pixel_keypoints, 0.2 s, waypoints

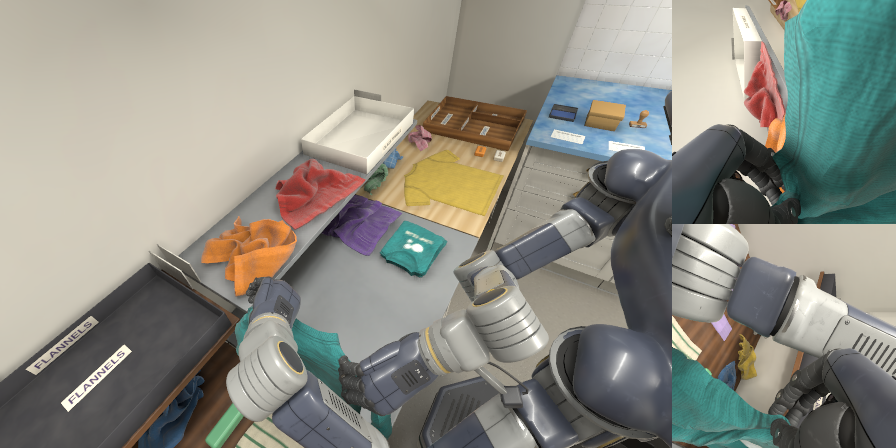R 39 235 515, -44 21 87, -67 57 -48, 0, tips 15 47 121, 22 59 125, 4 59 124, -13 55 122, -27 56 109. L -134 159 599, -59 25 77, -48 65 -58, 0, tips 17 -43 122, 22 -58 125, 4 -56 125, -13 -52 122, -28 -54 109. Base. Camera 978, -8 -70 -71

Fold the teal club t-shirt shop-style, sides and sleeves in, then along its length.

R569754519526717516516735512t501509496i498490497m499498499r500501500l500500500 L457627528422639524429626524t500489496i499511496m500503499r500500500l500500500 B500500500
